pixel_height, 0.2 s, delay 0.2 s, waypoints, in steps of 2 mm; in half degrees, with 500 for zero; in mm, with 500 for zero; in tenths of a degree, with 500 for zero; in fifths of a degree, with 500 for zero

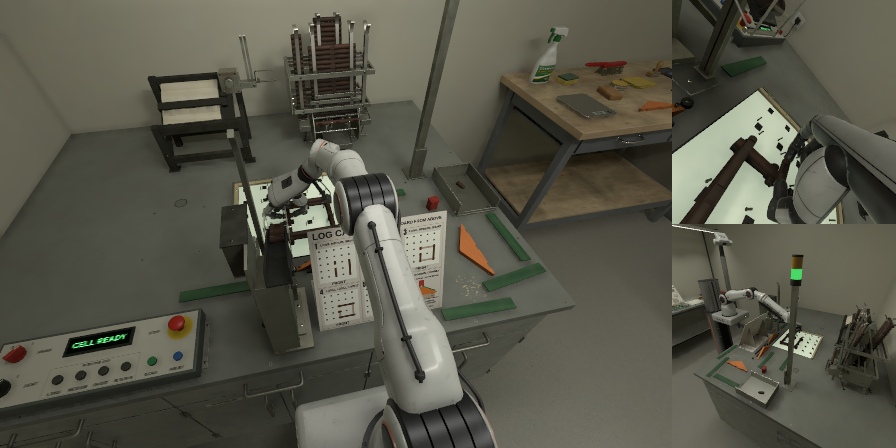R -169 797 776, -4 98 20, -98 1 -21, 18, tips 24 40 155, 24 94 156, 9 64 89, -14 60 80, -31 59 73. Base. Head -12 47. Camera 1641, 0 73 68, 100 0 0

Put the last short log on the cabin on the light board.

R288219415500501501484t500504498i501495498m500499500r500499501l501499501 B500500500 E501500
